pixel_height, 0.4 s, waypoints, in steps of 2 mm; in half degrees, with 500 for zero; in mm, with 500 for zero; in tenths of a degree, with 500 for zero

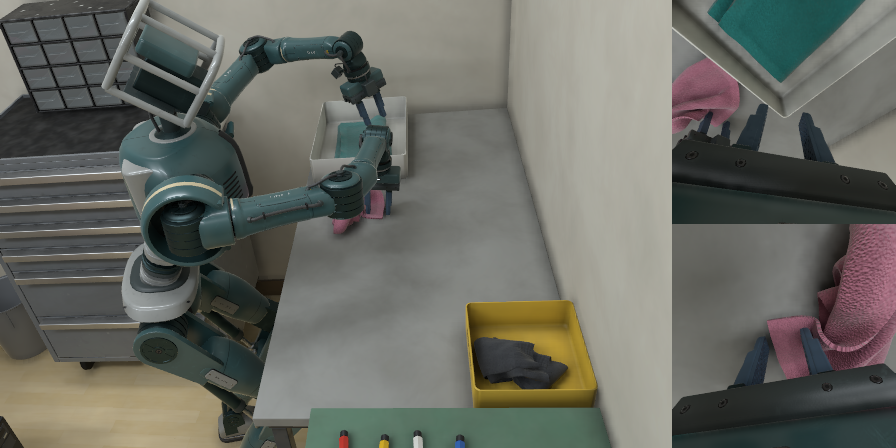R -3 955 1374, -7 100 0, -99 -7 15, 40. L 11 791 1574, 24 97 -2, 83 -20 52, 40. Base. Camera 1769, -7 58 81, 99 12 0

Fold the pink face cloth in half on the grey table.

R376209406500500500460 L374116489
